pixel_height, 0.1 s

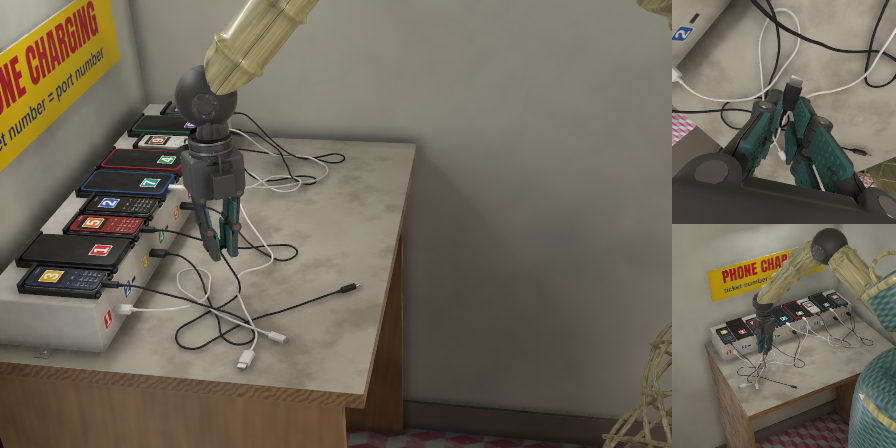R -204 698 1101, -2 100 -6, 90 5 43, 15. Base. Camera 802, -2 52 85, 100 4 0

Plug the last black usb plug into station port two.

R199238112501464499485 B500500500
